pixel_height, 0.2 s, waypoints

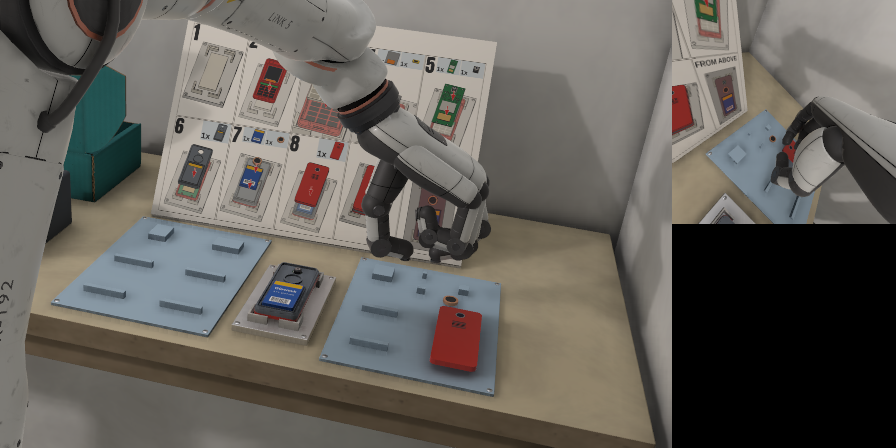R 139 426 826, 1 100 0, 100 -1 5, 6, tips 25 47 154, 25 86 156, 9 62 104, -14 57 92, -30 56 83. Base. Camera 486, 4 42 91, 100 -10 0

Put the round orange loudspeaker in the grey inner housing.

R444287028500495499503t500498501i499502500m500500502r500499502l500499501 B500500500
